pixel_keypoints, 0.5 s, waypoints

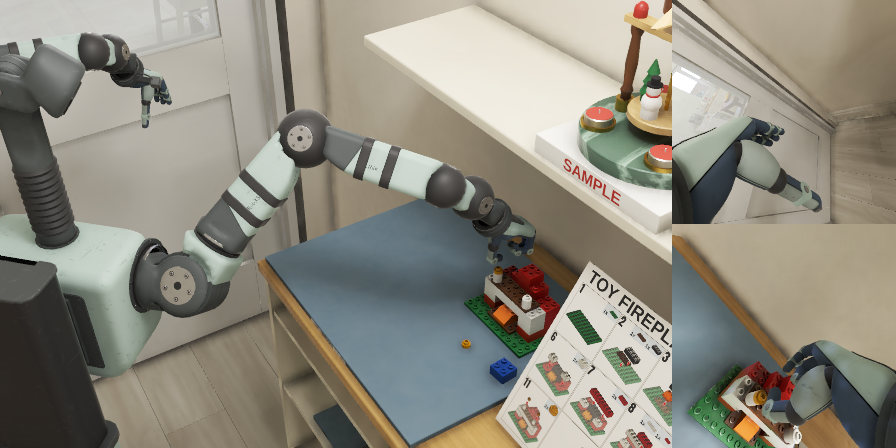R 302 59 1444, 6 79 61, 88 -33 34, 15, tips 14 20 91, 14 59 91, 5 37 62, -9 34 55. L -372 -233 1707, 5 80 60, -28 59 -76, 81, tips 13 10 103, 18 -89 104, 3 -89 105, -11 -90 102. Base. Camera 1063, -5 -79 -61

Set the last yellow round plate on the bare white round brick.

R674463498660551497678540498t500500500i500500500m500500500r500500500 L309252500309349500330314500 B500500500
